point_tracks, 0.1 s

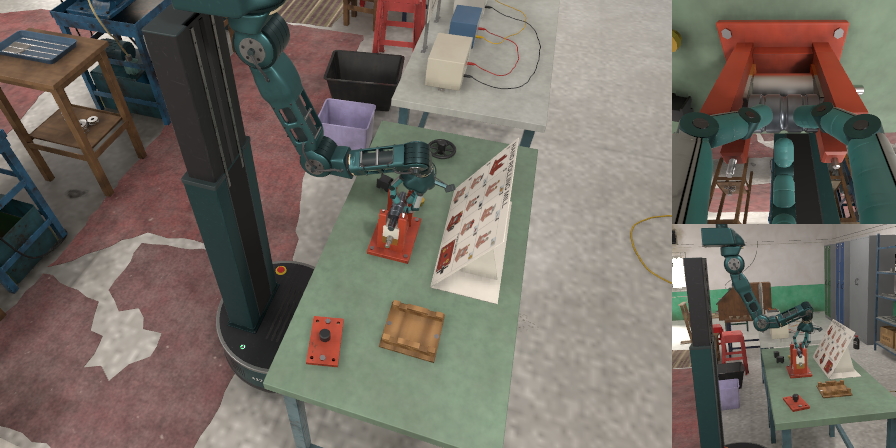R 203 -62 1472, -21 59 78, -74 42 -52, 26, tips 0 -21 151, 16 9 151, -21 12 152. Base. Camera 1233, -2 -66 -75
0: (418.6, 174.5, 1.379)
1: (409.7, 198.8, 1.484)
2: (399.3, 205.0, 1.460)
3: (0.000, -0.021, 0.151)
4: (0.016, 0.009, 0.151)
5: (-0.021, 0.012, 0.152)
base: (0.000, 0.000, 0.000)

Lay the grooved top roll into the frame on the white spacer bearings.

0: (419.7, 161.0, 1.349)
1: (411.0, 186.8, 1.454)
2: (399.9, 193.3, 1.429)
3: (0.000, -0.027, 0.152)
4: (0.021, 0.013, 0.151)
5: (-0.024, 0.014, 0.151)
